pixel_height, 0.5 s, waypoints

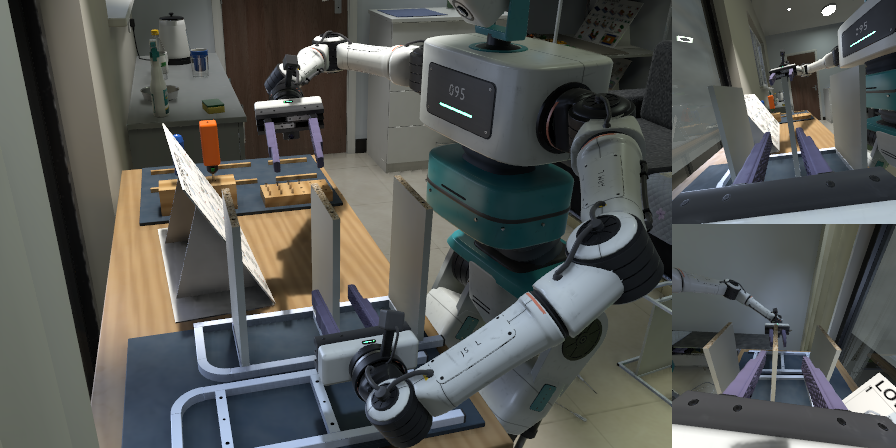R -66 380 1057, 16 33 -93, -99 6 -15, 65. L 0 506 806, -28 0 96, 96 0 28, 45. Base. Camera 675, 0 43 90, 100 0 0

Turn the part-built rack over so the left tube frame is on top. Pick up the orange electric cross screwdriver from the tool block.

R265113329544495518500 L339300151501504500500 B500500500
